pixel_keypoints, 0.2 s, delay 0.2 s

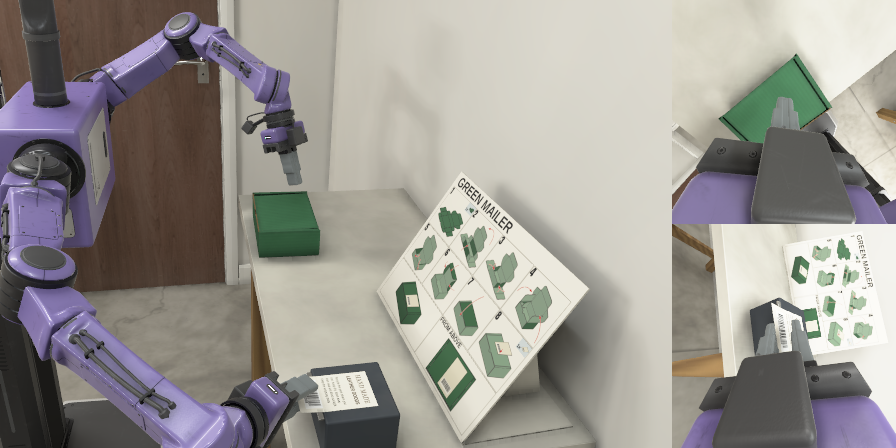R -50 243 919, 49 -6 87, 46 -83 -32, 22. L -93 -100 1434, 22 94 25, -61 33 -72, 0. Base. Camera 1606, 6 -89 -46

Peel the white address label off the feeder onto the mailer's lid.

R414790501460761498469737503 L445354500454435498462429502 B500500500
